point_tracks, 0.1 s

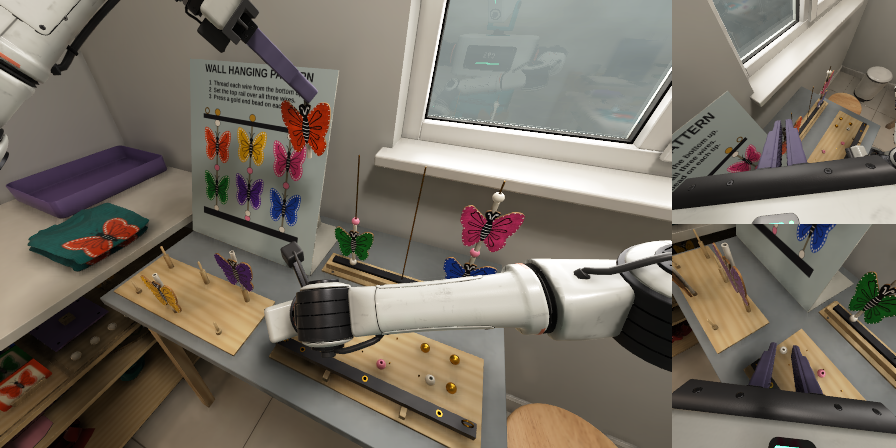R -68 171 541, -22 28 93, 94 -21 28, 28. L -48 -217 448, 66 43 62, 34 56 -75, 8. Base. Camera 1253, 0 -80 -60
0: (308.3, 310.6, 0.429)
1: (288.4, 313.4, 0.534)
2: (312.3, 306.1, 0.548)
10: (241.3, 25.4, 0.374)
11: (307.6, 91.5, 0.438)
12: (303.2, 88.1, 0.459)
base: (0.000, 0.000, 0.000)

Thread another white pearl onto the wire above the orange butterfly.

0: (308.5, 310.5, 0.429)
1: (288.4, 313.4, 0.534)
2: (312.3, 306.1, 0.548)
10: (274.5, 14.8, 0.371)
11: (335.7, 82.0, 0.438)
12: (331.5, 79.8, 0.453)
